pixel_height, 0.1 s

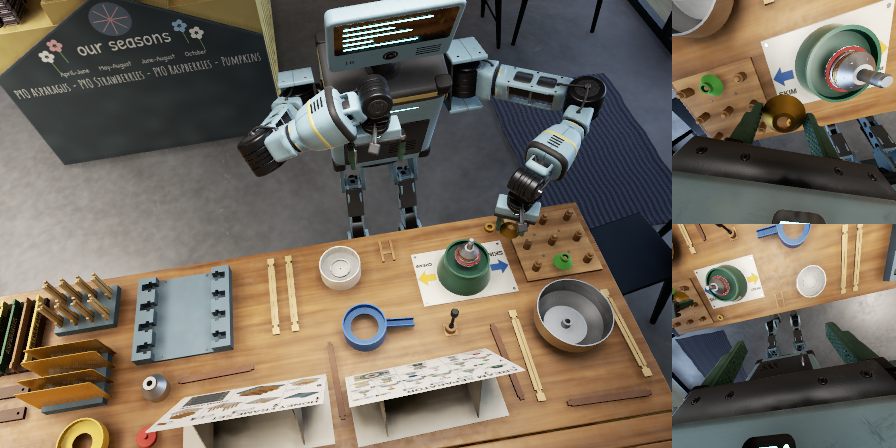R 20 974 845, 0 100 0, -99 0 -15, 110. L 402 1278 818, 1 100 0, -94 1 35, 57. Base. Camera 1469, -7 83 56, 100 8 0

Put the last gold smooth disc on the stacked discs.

R376159495 L495228211500500500498 B500500500
